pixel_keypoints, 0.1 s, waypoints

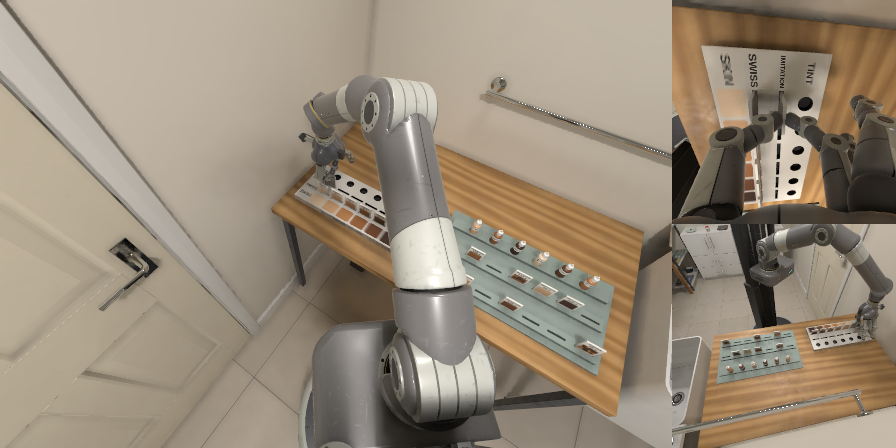R -21 -180 1079, 7 46 88, 56 -75 35, 0, tips 0 -13 175, 30 95 177, 0 10 177, -30 96 176. Base. Camera 894, 0 -55 -84

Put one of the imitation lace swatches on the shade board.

R490394510492429509495424509t500512495i500500500m500481491r500500500 B500500499
